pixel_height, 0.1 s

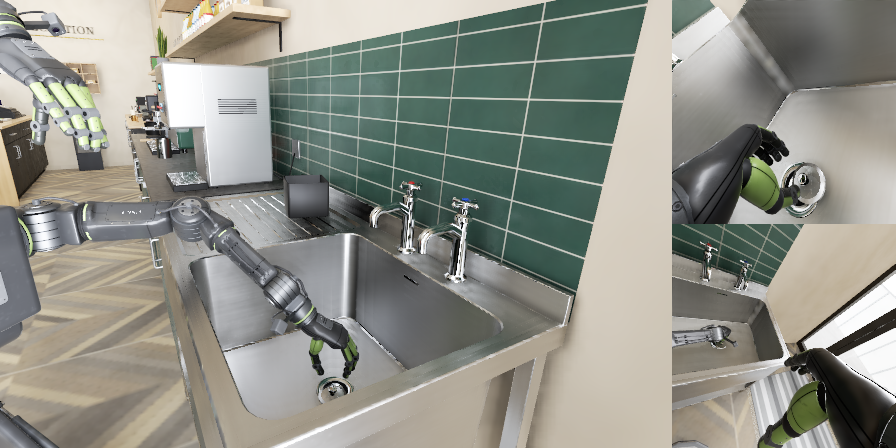R -398 69 579, 0 100 0, 96 0 -29, 96, tips 15 -12 123, 21 106 124, 4 106 125, -13 107 122, -28 104 102. L 3 601 721, 8 100 -2, -99 8 14, 43, tips 15 -18 124, 21 -75 125, 4 -76 125, -12 -76 122, -27 -78 109. Camera 677, 0 32 95, 100 -1 0

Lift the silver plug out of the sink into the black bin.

R067138608500500500500 L332376059500500500501t500500500i500499500m500500500r499500500l500500500
